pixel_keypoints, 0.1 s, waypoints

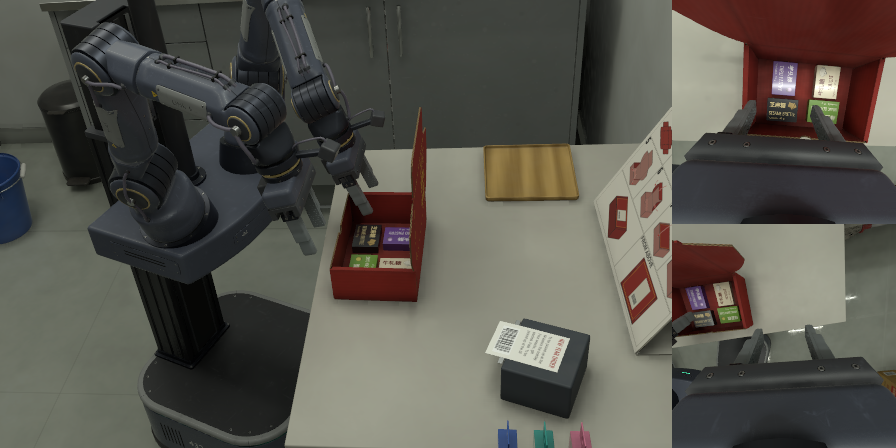R -36 14 1311, 35 77 54, -19 62 -76, 60. L 63 -57 1607, 45 74 51, -15 62 -77, 79. Base. Camera 1885, -10 -79 -61

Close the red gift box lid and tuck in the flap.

R444396485479467486469513486 L502360488 B500501500
